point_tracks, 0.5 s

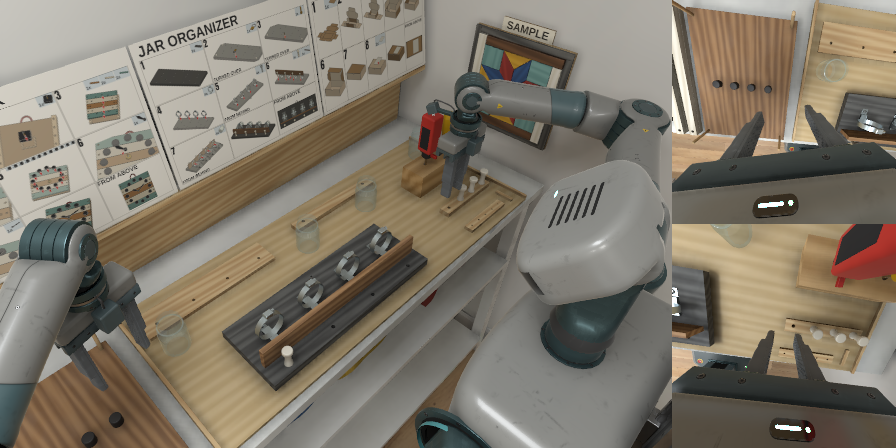R 289 -90 1242, -1 74 67, 71 -47 52, 36. L -344 218 796, 0 73 68, 51 -59 63, 77. Base. Camera 887, 0 -73 -68
0: (459.1, 146.3, 1.161)
1: (443.9, 191.7, 1.228)
2: (457.1, 182.0, 1.257)
10: (95.3, 313.9, 0.714)
11: (142.6, 337.1, 0.826)
12: (95.4, 383.2, 0.766)
base: (0.000, 0.000, 0.000)

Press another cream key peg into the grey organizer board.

0: (473.7, 136.3, 1.207)
1: (458.3, 180.4, 1.274)
2: (470.9, 171.1, 1.303)
10: (95.4, 313.5, 0.714)
11: (142.7, 336.8, 0.827)
12: (95.5, 382.8, 0.766)
